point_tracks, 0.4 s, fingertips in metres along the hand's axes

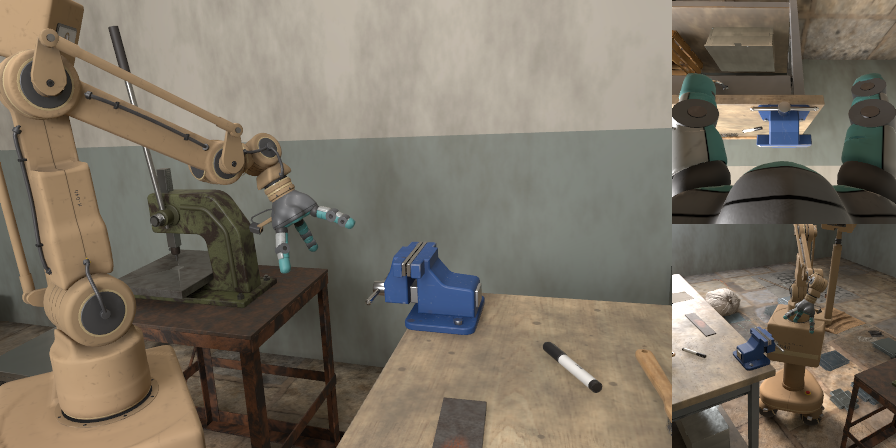R -47 46 1173, 51 86 5, 70 -44 56, 133, tips 0 -80 120, 70 40 120, -83 48 108. Camera 1361, -7 -97 -25
0: (282.6, 194.9, 1.167)
1: (284.6, 263.0, 1.131)
2: (338.1, 228.4, 1.216)
3 thumb: (0.000, -0.080, 0.120)
4 index: (0.070, 0.040, 0.120)
5 middle: (-0.083, 0.048, 0.108)

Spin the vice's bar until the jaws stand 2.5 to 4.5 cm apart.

0: (297.1, 217.5, 1.199)
1: (299.2, 284.5, 1.163)
2: (350.8, 249.3, 1.247)
